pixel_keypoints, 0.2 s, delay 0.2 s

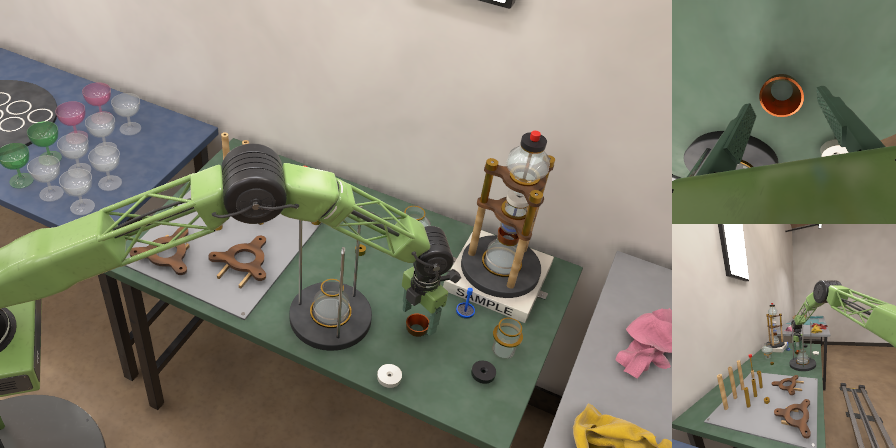R 208 236 1952, -4 72 69, 61 57 -56, 82. Base. Camera 1556, 4 -72 -69

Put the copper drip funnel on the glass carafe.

R586594504567623504594661504 B500500500
